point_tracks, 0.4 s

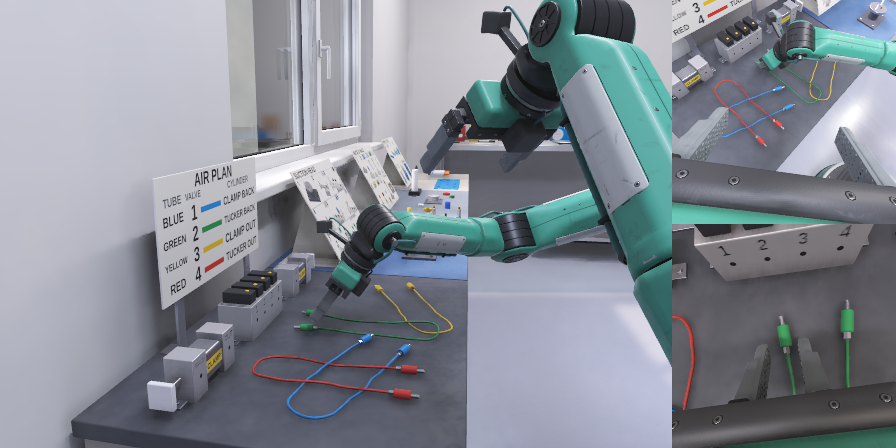R -33 171 1038, -56 79 27, 18 -20 96, 29. L 171 -79 672, -29 49 82, 93 -5 36, 110. Camera 430, -1 -98 -21
0: (352.8, 263.4, 1.006)
1: (315.6, 314.7, 1.015)
2: (320.7, 305.7, 1.062)
10: (524.4, 95.6, 0.574)
11: (510.4, 160.4, 0.696)
12: (424.6, 160.8, 0.649)

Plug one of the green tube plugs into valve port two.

0: (344.9, 276.2, 1.016)
1: (308.3, 327.3, 1.023)
2: (313.2, 317.8, 1.070)
10: (524.6, 95.5, 0.574)
11: (510.5, 160.4, 0.696)
12: (424.6, 160.6, 0.649)
